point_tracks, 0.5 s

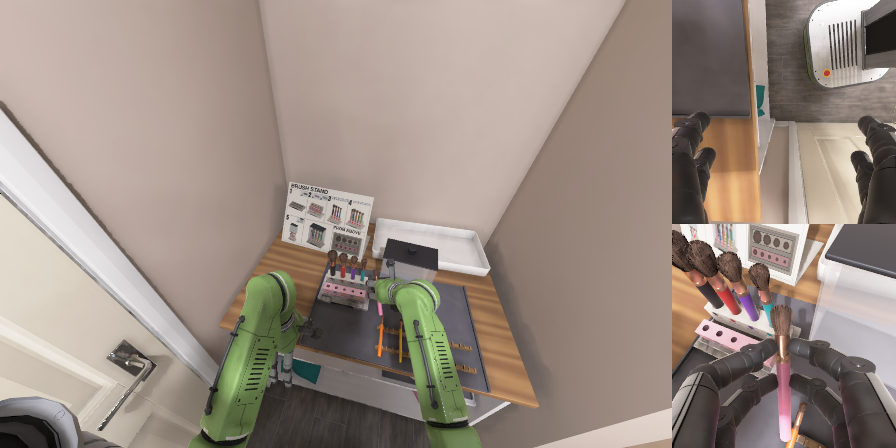R 140 206 747, -17 14 98, 98 -7 18, 7, tips 19 -12 146, 18 11 145, -18 11 146, -18 -12 146. L -110 325 586, 5 76 64, -26 63 -73, 126, tips 18 74 147, 18 -74 147, -18 -74 147, -18 74 147. Base. Camera 1606, 0 -78 -62
0: (392.0, 290.2, 0.630)
1: (373.2, 285.3, 0.745)
2: (380.9, 284.3, 0.749)
3: (0.019, -0.012, 0.146)
4: (0.018, 0.011, 0.145)
5: (-0.018, 0.011, 0.146)
6: (-0.018, -0.012, 0.146)
10: (283.7, 325.8, 0.508)
11: (280.6, 379.2, 0.532)
12: (303.0, 320.7, 0.639)
13: (0.018, 0.074, 0.147)
14: (0.018, -0.074, 0.147)
15: (-0.018, -0.074, 0.147)
16: (-0.018, 0.074, 0.147)
base: (0.000, 0.000, 0.000)

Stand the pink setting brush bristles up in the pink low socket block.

0: (374.9, 291.2, 0.649)
1: (352.9, 276.4, 0.754)
2: (358.1, 274.9, 0.761)
3: (0.019, 0.000, 0.140)
4: (0.018, -0.007, 0.137)
5: (-0.018, -0.007, 0.137)
6: (-0.018, 0.007, 0.137)
10: (283.7, 325.9, 0.508)
11: (280.6, 379.3, 0.532)
12: (303.0, 320.8, 0.639)
